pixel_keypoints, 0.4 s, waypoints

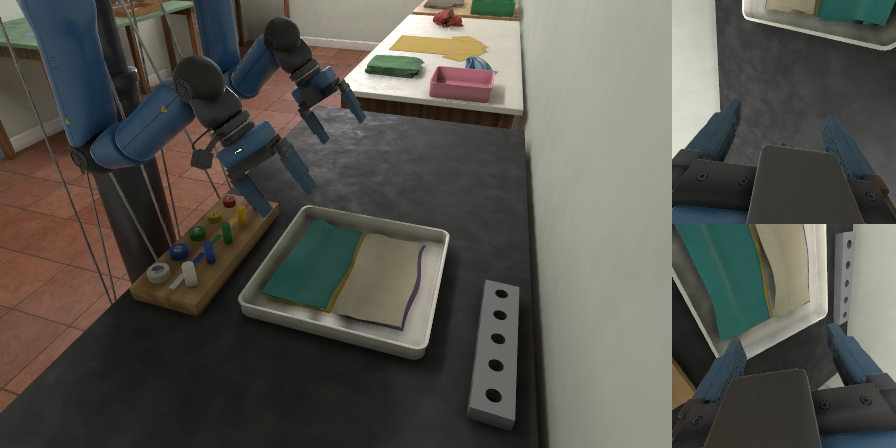R -85 -45 744, 55 77 32, 78 -33 -54, 94. L 12 -217 988, 55 77 32, -77 33 54, 94. Base. Camera 594, 0 -82 -58

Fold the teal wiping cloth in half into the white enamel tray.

done
